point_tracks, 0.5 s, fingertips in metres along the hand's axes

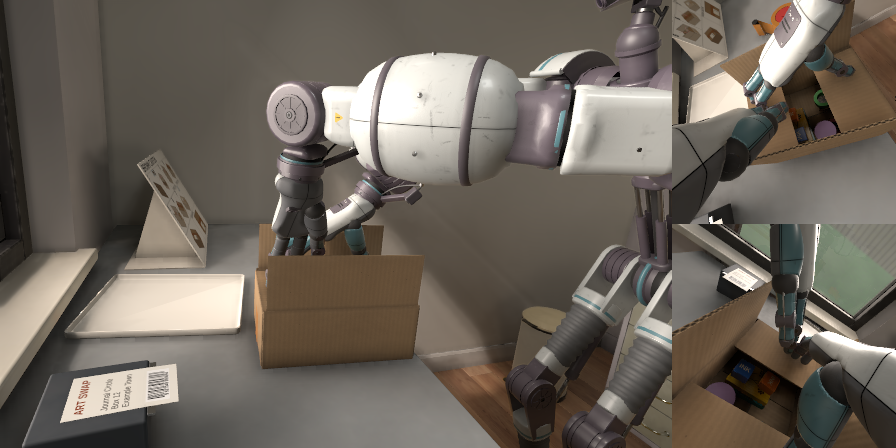R -13 108 771, -8 96 25, -97 -1 -25, 119, tips 21 -38 137, 29 150 140, 6 152 140. L -38 95 603, 15 97 -17, 45 -22 -86, 35, tips 73 -128 92, 41 -177 120, 6 -190 125. Base. Camera 1177, 7 -97 -25
0: (332.9, 218.9, 0.741)
1: (362.7, 278.9, 0.789)
2: (291.8, 280.6, 0.754)
3 thumb: (0.021, -0.038, 0.137)
4 index: (0.029, 0.150, 0.140)
5 middle: (0.006, 0.152, 0.140)
10: (298.6, 209.0, 0.624)
11: (317.0, 285.3, 0.579)
12: (302.1, 288.5, 0.627)
13 thumb: (0.073, -0.128, 0.092)
14 index: (0.041, -0.177, 0.120)
15 middle: (0.006, -0.190, 0.125)
base: (0.000, 0.000, 0.000)

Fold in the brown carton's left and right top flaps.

0: (333.6, 222.9, 0.744)
1: (363.1, 282.6, 0.792)
2: (292.5, 284.2, 0.757)
3 thumb: (0.022, -0.029, 0.142)
4 index: (0.029, 0.145, 0.142)
5 middle: (0.006, 0.147, 0.142)
10: (297.9, 209.1, 0.624)
11: (316.2, 285.3, 0.579)
12: (301.6, 288.7, 0.626)
14 index: (0.038, -0.178, 0.120)
15 middle: (0.006, -0.189, 0.126)
